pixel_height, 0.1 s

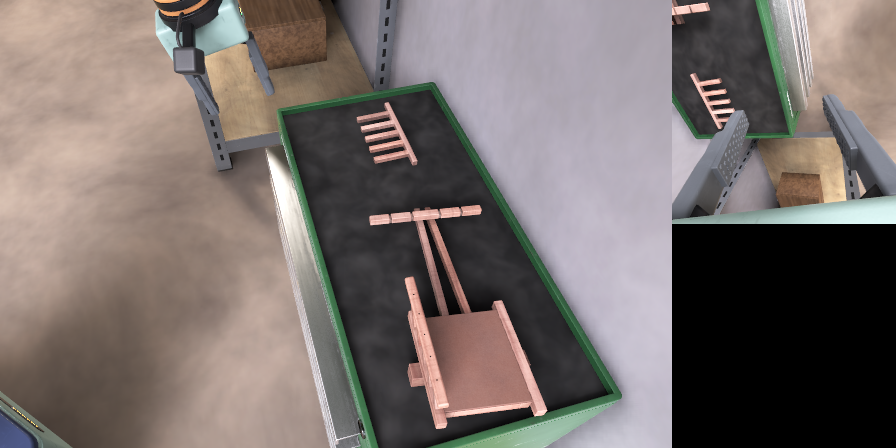R -122 400 490, 23 97 5, -95 24 -22, 64. Camera 584, 0 81 59, 100 1 0

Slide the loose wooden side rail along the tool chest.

R269104158493466486500
